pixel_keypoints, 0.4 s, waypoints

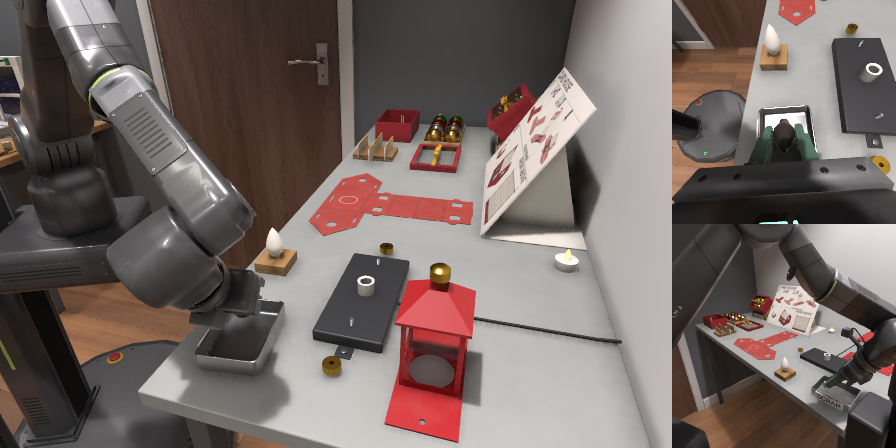R -136 118 631, 15 38 91, 98 5 -18, 30. Base. Camera 451, -4 -88 -47

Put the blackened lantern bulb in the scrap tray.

R369618507390642505419646506 B500500500
